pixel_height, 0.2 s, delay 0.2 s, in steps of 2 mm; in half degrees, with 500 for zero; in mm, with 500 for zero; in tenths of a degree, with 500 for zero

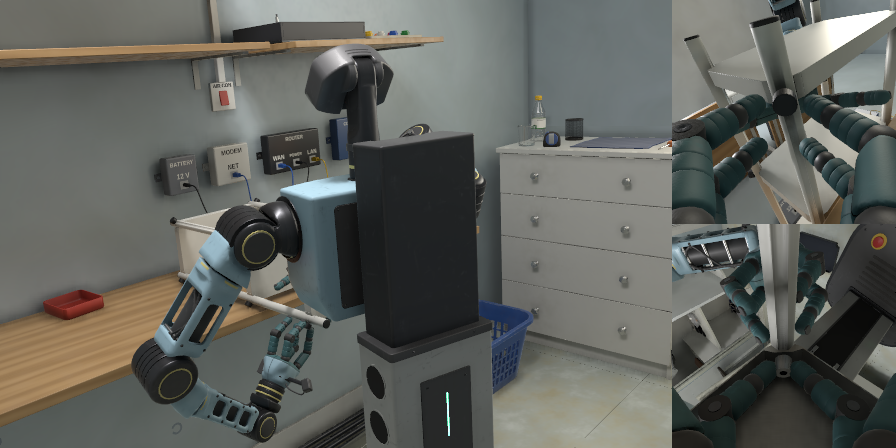R -100 510 1347, -19 68 -71, 54 68 51, 112, tips 19 -92 115, 19 92 115, -19 12 132, -19 -13 132. L -126 543 1316, 44 -72 54, 33 69 65, 25, tips 19 21 131, 19 -21 131, -19 -21 131, -19 20 131. Base. Camera 1346, -2 23 97, 100 8 0

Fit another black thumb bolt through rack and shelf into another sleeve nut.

R308307418t500500500i500499501m500488496r500511496 L304331395435589437499t500500500i500500500m500500500r500500500
